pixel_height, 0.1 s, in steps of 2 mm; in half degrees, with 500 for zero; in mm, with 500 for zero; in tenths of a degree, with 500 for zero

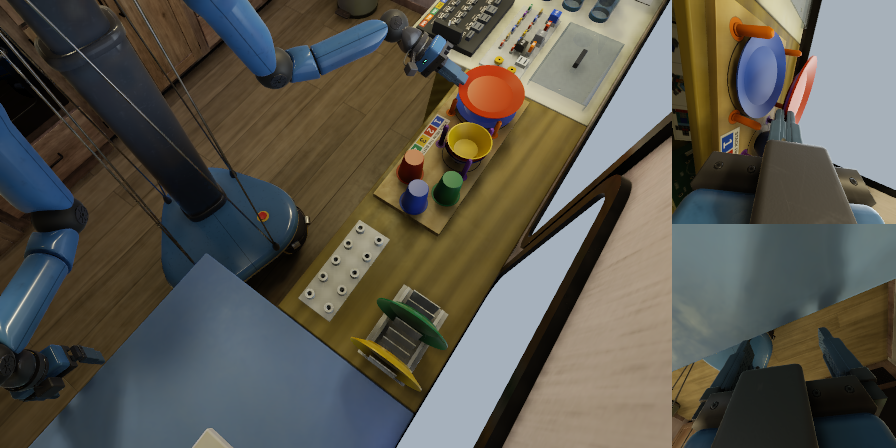R -577 864 43, 0 100 0, -77 0 -64, 94. L 302 799 761, 81 41 -41, 34 -91 -25, 2. Base. Camera 1671, -3 91 40, 100 3 0

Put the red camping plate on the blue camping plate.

R074373403 L460079426494497501498 B500500500
